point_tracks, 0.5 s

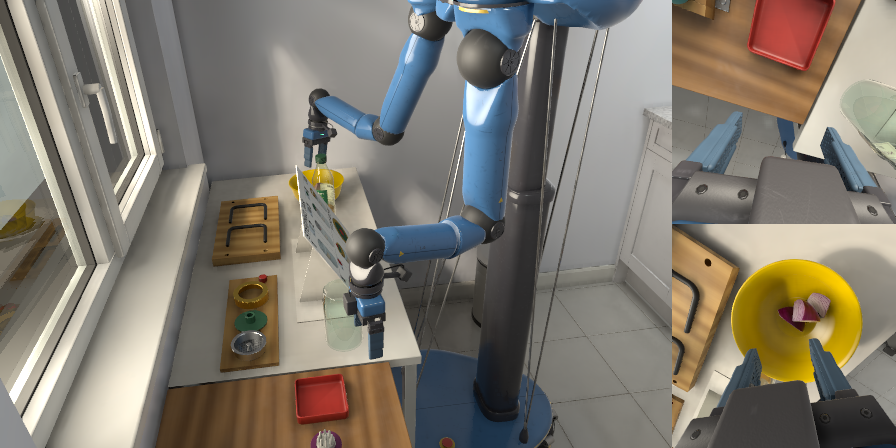R -76 -223 1917, -9 90 43, 67 -27 70, 58. L 68 237 1131, 5 86 51, -25 -48 84, 94. Base. Camera 925, -6 -86 -50
0: (316.4, 128.1, 1.865)
1: (306.1, 162.8, 1.889)
2: (321.2, 158.7, 1.944)
10: (365.5, 289.8, 1.070)
11: (359.0, 317.9, 1.179)
12: (375.4, 353.4, 1.083)
base: (0.000, 0.000, 0.000)

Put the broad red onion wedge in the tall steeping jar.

0: (324.1, 132.7, 1.887)
1: (309.6, 164.8, 1.921)
2: (328.7, 164.2, 1.958)
10: (367.6, 300.0, 1.058)
11: (361.2, 327.8, 1.166)
12: (378.0, 364.3, 1.070)
